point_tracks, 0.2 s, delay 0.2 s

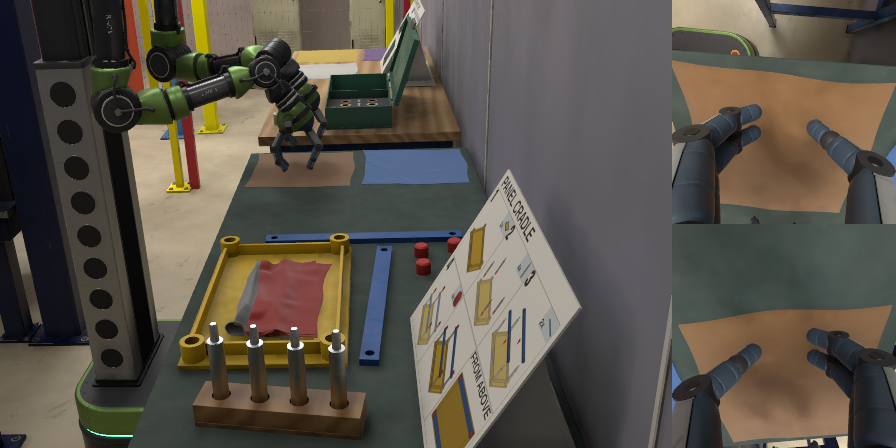R -95 -148 1881, 3 91 40, -100 0 6, 44, tips 0 -31 146, 12 30 147, -12 30 146. L -85 -226 2056, 2 91 40, 100 0 -6, 44, tips 0 31 146, 12 -30 147, -12 -30 147. Base. Camera 668, -4 -91 -40
0: (294.0, 115.1, 1.833)
1: (309.2, 162.5, 1.879)
2: (283.4, 162.7, 1.883)
3: (0.000, -0.031, 0.146)
4: (0.012, 0.030, 0.147)
5: (-0.012, 0.030, 0.146)
10: (301.6, 95.0, 2.007)
11: (315.3, 138.8, 2.054)
12: (291.6, 138.9, 2.058)
13: (0.000, 0.031, 0.146)
14: (0.012, -0.030, 0.147)
15: (-0.012, -0.030, 0.147)
base: (0.000, 0.000, 0.000)

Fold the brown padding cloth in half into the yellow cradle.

0: (292.6, 127.7, 1.846)
1: (308.2, 174.2, 1.893)
2: (282.4, 174.7, 1.896)
3: (0.000, -0.031, 0.145)
4: (0.012, 0.031, 0.147)
10: (299.8, 106.8, 2.020)
11: (313.8, 149.9, 2.067)
12: (290.1, 150.3, 2.071)
